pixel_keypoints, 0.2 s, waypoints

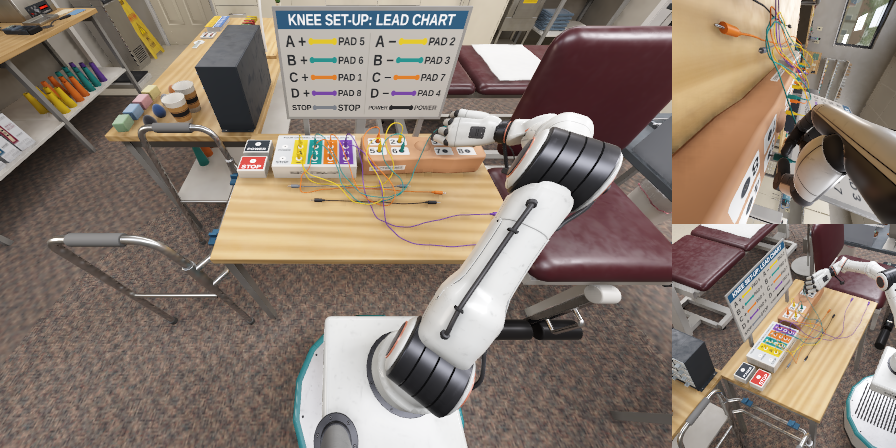R 389 -326 873, -10 -42 90, -99 3 -10, 0, tips 24 54 155, 26 79 157, 9 64 88, -15 61 79, -32 60 72. Base. Head 0 54. Camera 625, 0 -58 -81

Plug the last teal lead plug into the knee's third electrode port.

R624371501608365501603366501t503518491i503483490m500500500r500500500l501500500 B500500500
